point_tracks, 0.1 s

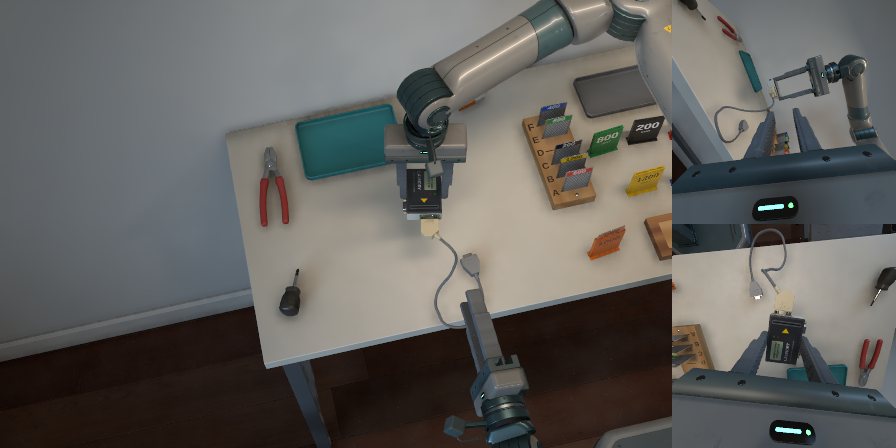R 152 -60 1526, 7 49 87, -100 0 8, 59. L 217 127 1404, -19 -85 49, 7 -51 -86, 34. Camera 1473, -8 -46 -88
0: (424.1, 149.9, 1.421)
1: (446.0, 188.5, 1.522)
2: (400.0, 188.8, 1.529)
10: (491.6, 372.6, 1.345)
11: (474.3, 294.9, 1.381)
12: (467.6, 309.5, 1.427)

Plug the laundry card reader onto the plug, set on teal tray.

0: (405.4, 130.8, 1.453)
1: (423.7, 174.7, 1.551)
2: (386.4, 164.0, 1.566)
10: (499.9, 395.4, 1.312)
11: (484.6, 314.7, 1.348)
12: (473.3, 329.2, 1.393)
